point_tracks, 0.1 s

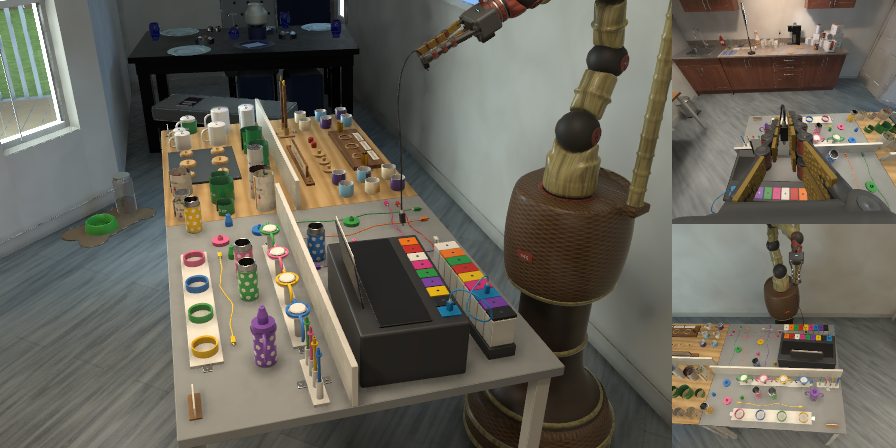R 219 -403 1578, -84 53 6, -24 -47 85, 11. Base. Camera 1102, -1 -88 -47
0: (469.8, 26.3, 1.571)
1: (429.2, 55.7, 1.565)
2: (424.5, 52.5, 1.591)
base: (0.000, 0.000, 0.000)

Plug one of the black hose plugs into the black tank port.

0: (461.5, 50.4, 1.591)
1: (417.7, 71.3, 1.577)
2: (414.8, 69.1, 1.594)
